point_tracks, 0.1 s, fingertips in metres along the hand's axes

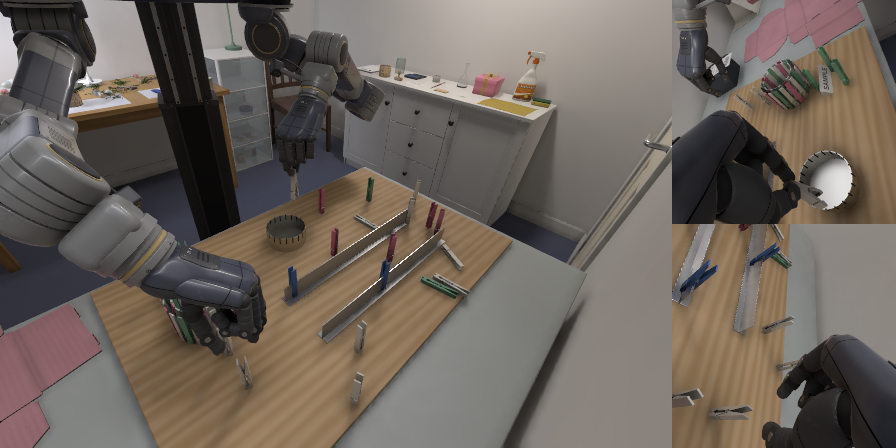R -122 139 373, 7 93 37, 93 -20 31, 13, tips 15 27 124, 15 67 125, 6 43 74, -10 40 66, -21 39 59. L -88 -115 636, -6 81 58, 39 -51 76, 0, tips 16 -40 123, 16 -55 124, 7 -45 63, -10 -42 56, -22 -42 51. Base. Camera 473, 4 -79 -61
0: (212.9, 248.7, 0.330)
1: (220.3, 341.4, 0.368)
2: (248.6, 332.9, 0.379)
3 thumb: (0.015, 0.027, 0.124)
4 index: (0.015, 0.067, 0.125)
5 middle: (0.006, 0.043, 0.074)
6 ring: (-0.010, 0.040, 0.066)
7 little: (-0.021, 0.039, 0.059)
10: (291.3, 108.2, 0.567)
11: (294.8, 166.0, 0.644)
12: (290.0, 169.6, 0.629)
13 thumb: (0.016, -0.040, 0.123)
14 index: (0.016, -0.055, 0.124)
15 middle: (0.007, -0.045, 0.063)
16 ring: (-0.010, -0.042, 0.056)
17 little: (-0.022, -0.042, 0.051)
base: (0.000, 0.000, 0.000)

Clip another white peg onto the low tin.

0: (213.0, 248.8, 0.329)
1: (220.3, 341.5, 0.368)
2: (248.6, 333.0, 0.378)
5 middle: (0.006, 0.044, 0.073)
6 ring: (-0.010, 0.041, 0.066)
10: (293.2, 109.0, 0.569)
11: (296.0, 166.9, 0.645)
12: (291.0, 170.4, 0.629)
13 thumb: (0.017, -0.053, 0.118)
14 index: (0.018, -0.043, 0.119)
16 ring: (-0.011, -0.042, 0.056)
17 little: (-0.021, -0.041, 0.051)
